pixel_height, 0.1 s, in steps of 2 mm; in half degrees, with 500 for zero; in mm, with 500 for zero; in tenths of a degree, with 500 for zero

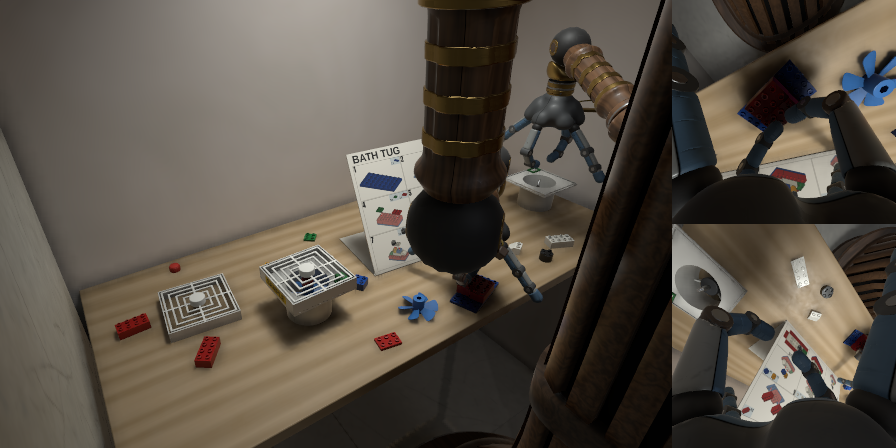R 519 463 1058, 0 100 0, -84 0 -54, 42, tips 0 -31 163, 146 0 157, 0 31 163, -146 0 157. L 291 632 810, 0 100 0, -61 0 -79, 11, tips 0 15 163, 146 0 158, 0 -15 163, -146 0 157. Base. Camera 1432, -1 51 86, 100 2 0

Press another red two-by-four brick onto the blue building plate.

R542163484500500500501t500500501i500500500m500500500r500500500 L468278399500500500501t500500500i501500499m500499500r500500500 B500500500
